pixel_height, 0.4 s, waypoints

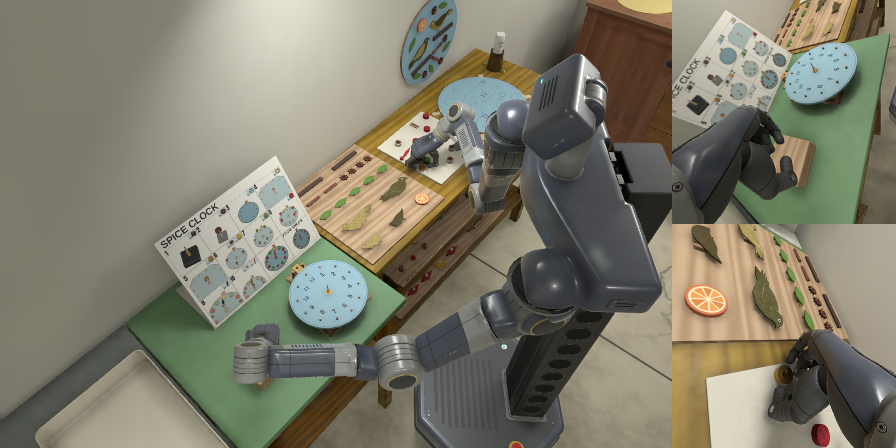R 210 1291 1279, 0 100 0, -99 0 -11, 21, tips 17 22 106, 17 72 107, 6 44 74, -10 40 66, -22 39 59. L -216 1139 541, 0 100 0, 6 0 -100, 9, tips 17 -30 106, 18 -64 108, 7 -44 74, -10 -40 66, -21 -39 60. Base. Camera 1296, -5 77 63, 100 7 0

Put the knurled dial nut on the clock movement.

R421168006500500500495t500503500i500496500m500500500r500500500l500500500 L275353157500500500501t500500500i500500500m500500500r500500500l500500500 B500500500
